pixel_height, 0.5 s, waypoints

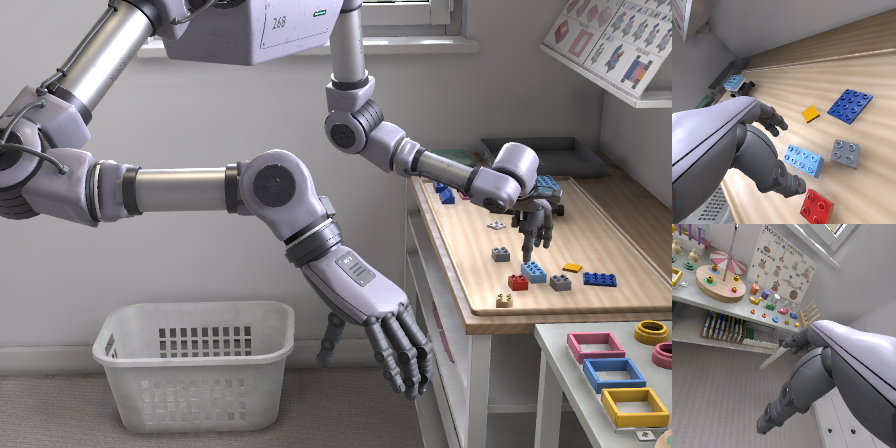R 35 477 872, 0 100 0, 89 0 -47, 96, tips 15 -12 123, 26 105 124, 5 106 125, -16 106 122, -40 102 103. L 394 663 1692, 0 100 -1, -51 0 -86, 75, tips 15 -2 125, 25 -92 126, 5 -92 125, -11 -40 66, -27 -38 59. Base. Camera 732, 0 34 94, 100 1 0

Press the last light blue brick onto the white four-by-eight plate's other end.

R371365254 L534249067501457500501t500501500i500500500m500499500r500500500l500500500
